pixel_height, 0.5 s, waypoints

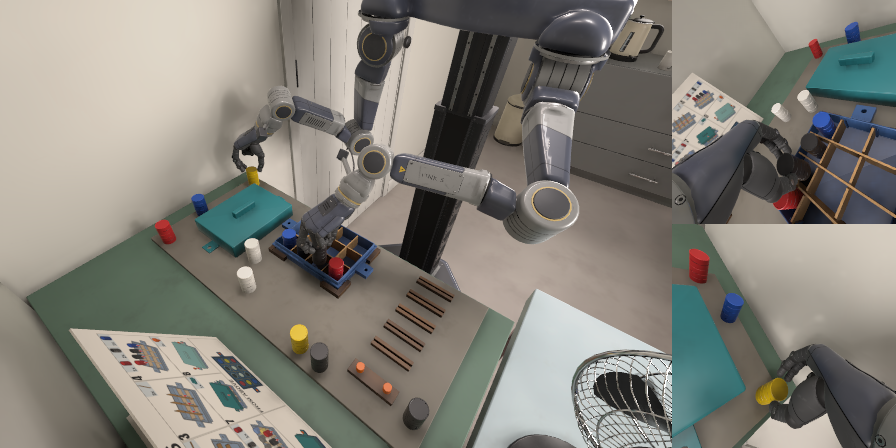R -254 577 843, 0 100 0, -99 0 14, 36, tips 15 21 124, 24 72 125, 7 72 125, -10 40 66, -21 39 60. L -26 550 501, -1 100 -2, 93 1 37, 27, tips 15 -26 124, 24 -68 125, 6 -68 125, -10 -43 56, -22 -42 51. Base. Camera 656, 1 70 72, 100 -2 0

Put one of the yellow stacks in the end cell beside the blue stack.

R251168071499500500475t504539486i497479494m499480492r500500496l500500497 L320251076499500500485t501482495i499508498m500510497r500500500l500500500 B500500500
